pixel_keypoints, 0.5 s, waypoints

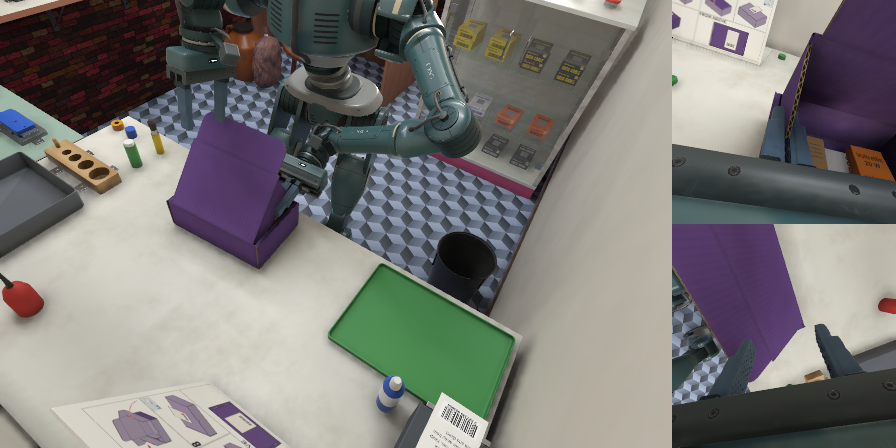R -241 -193 727, -16 82 55, -54 40 -74, 65. L -121 -32 817, -47 76 -44, -88 -41 23, 2. Base. Camera 1495, 8 -66 -74

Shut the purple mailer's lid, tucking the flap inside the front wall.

R386269499400357506369378505 L469415501437474501444480503
